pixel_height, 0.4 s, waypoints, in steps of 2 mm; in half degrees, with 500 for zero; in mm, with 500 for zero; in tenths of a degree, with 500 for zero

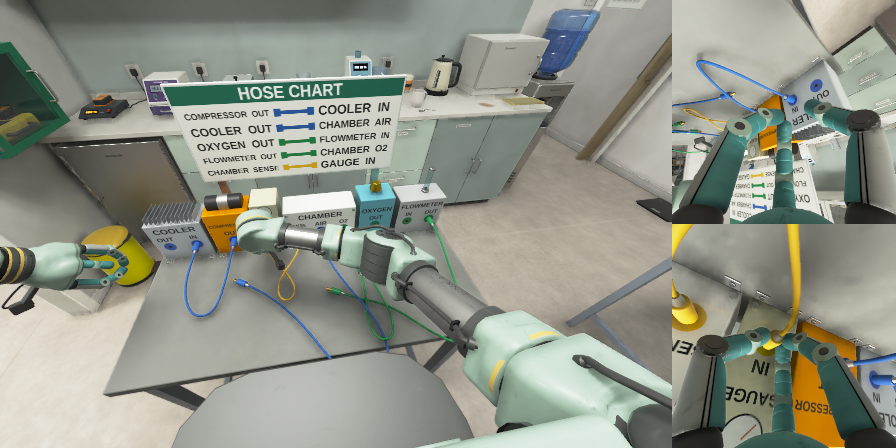R -218 566 494, -20 80 57, -98 -11 -18, 7, tips 0 -25 145, 5 2 147, -4 1 147. L -494 455 321, 21 80 56, -97 13 19, 18, tips 0 34 147, 8 -4 147, -8 -4 147. Base. Camera 1484, 0 70 71, 100 0 0

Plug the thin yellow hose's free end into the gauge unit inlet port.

R265237460500500500528t500529484i463480462m536481463 L118265514500500500501t500501499i500500499m500500499 B500500500
